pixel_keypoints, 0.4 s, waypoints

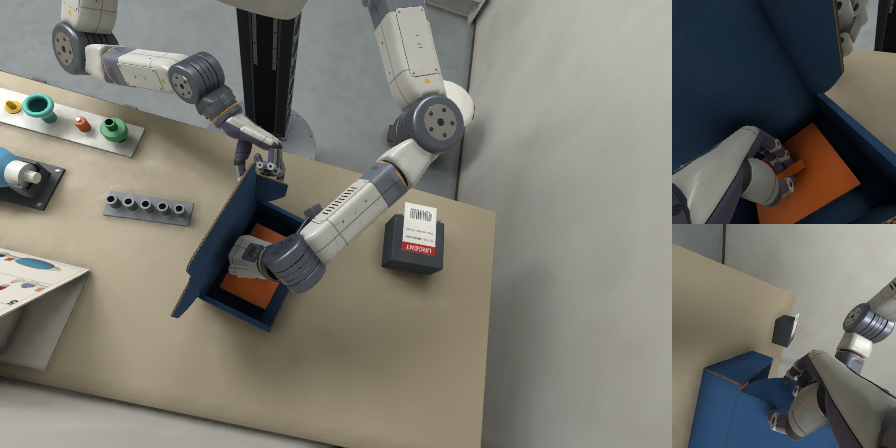R -145 -73 721, 0 98 20, 96 -6 26, 25, tips 15 19 124, 15 75 125, 6 43 74, -10 40 66, -21 39 59. L -159 80 766, -5 38 93, 91 41 -12, 9, tips 15 -33 124, 23 -57 125, 6 -57 124, -10 -43 55, -22 -42 51. Camera 1612, 18 -31 -93

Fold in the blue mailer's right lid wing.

R415348495415445501435440500t500500500i500498500m499500501r500500500l500500500 L414530512429560511421554510t503474490i498512495m500508496r500500500l500500500
